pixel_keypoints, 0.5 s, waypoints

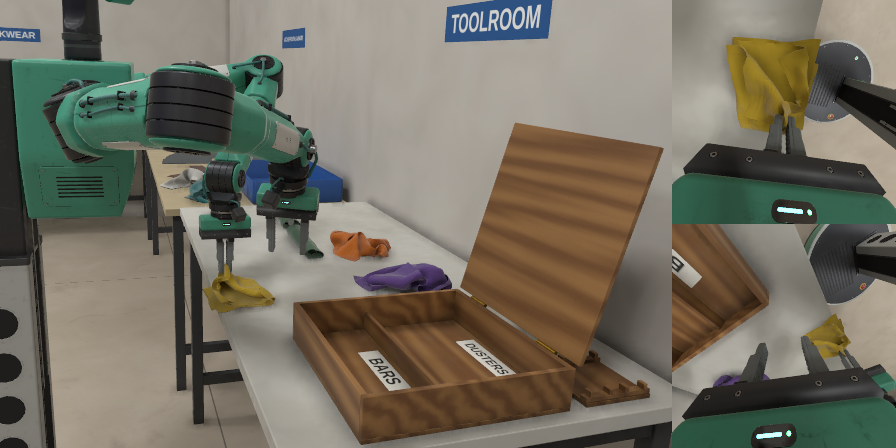R -94 42 1246, -5 87 49, -99 -9 6, 50. L -255 99 1476, -4 97 24, -95 4 -32, 7. Base. Camera 1378, 4 -97 -24

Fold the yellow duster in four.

R452448500 L404452503396528502411527503 B500500500
